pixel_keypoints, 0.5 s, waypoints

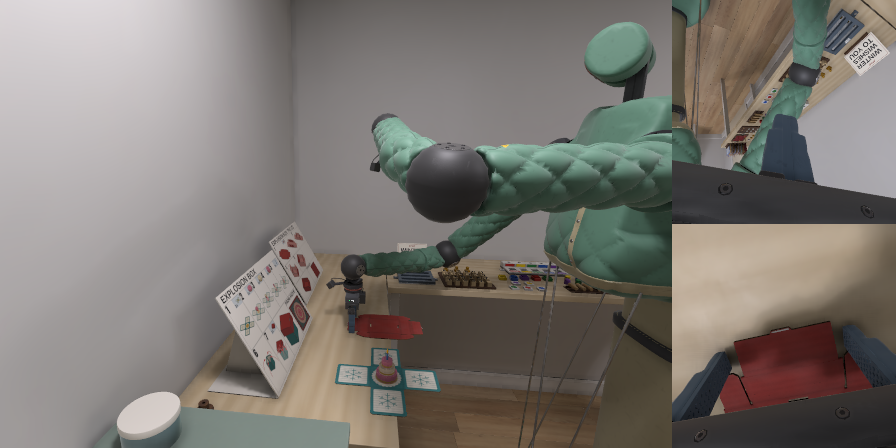R 61 354 1204, 0 98 21, 11 -21 97, 106. L 242 -133 1068, 46 66 59, -24 -55 80, 0. Base. Camera 1457, 0 -98 -20

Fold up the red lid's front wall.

R517583495517642493517618494 L563446487574449512580452517 B500500500
